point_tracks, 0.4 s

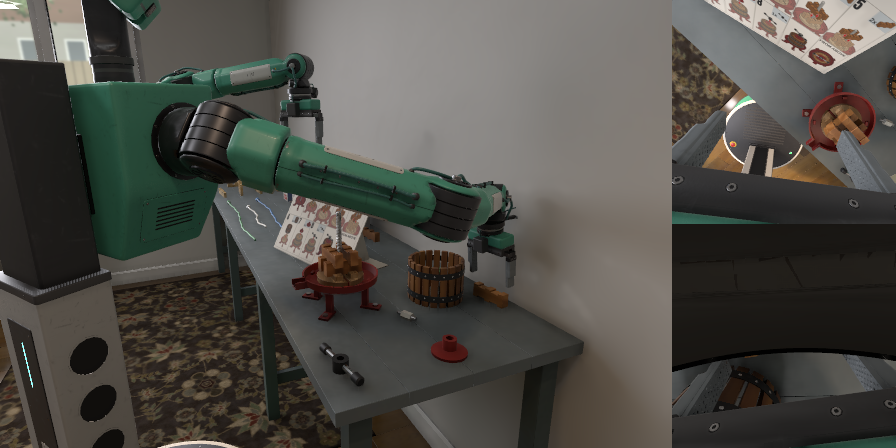R 405 132 1122, 13 94 32, 48 22 -85, 110. L -99 -238 1254, 2 96 26, 84 12 -53, 110. Base. Camera 512, -3 -96 -27
0: (489.2, 230.6, 1.083)
1: (471.3, 265.6, 1.177)
2: (510.4, 281.7, 1.067)
10: (299.2, 99.2, 1.223)
11: (319.3, 142.4, 1.220)
12: (283.8, 141.3, 1.289)
base: (0.000, 0.000, 0.000)

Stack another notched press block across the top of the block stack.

0: (488.6, 240.4, 1.090)
1: (471.0, 274.5, 1.184)
2: (509.7, 291.3, 1.074)
10: (299.1, 99.1, 1.223)
11: (319.3, 142.4, 1.220)
12: (283.8, 141.3, 1.289)
